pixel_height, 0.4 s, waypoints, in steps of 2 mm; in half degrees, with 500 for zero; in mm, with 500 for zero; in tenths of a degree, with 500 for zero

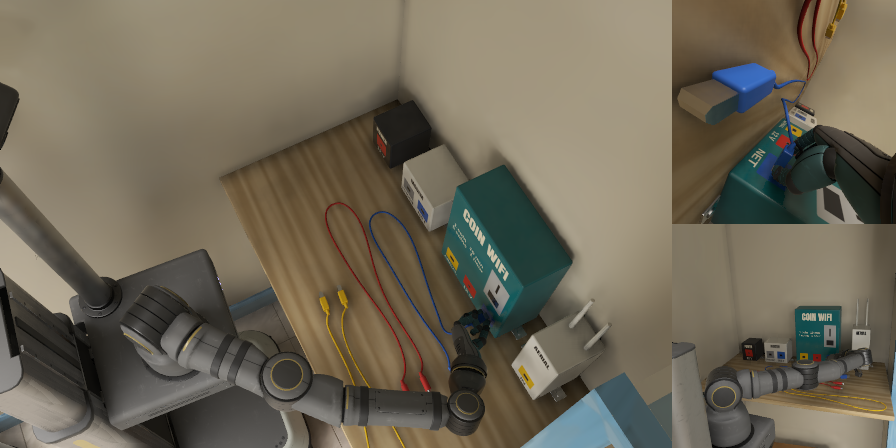R 243 1365 438, 73 37 57, -61 -1 79, 0, tips 14 40 101, 13 62 106, 5 38 53. Base. Camera 2254, -3 90 43, 100 4 0

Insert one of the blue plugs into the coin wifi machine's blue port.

R488321444500501500500t500511495i502483496m500500500 B500500500
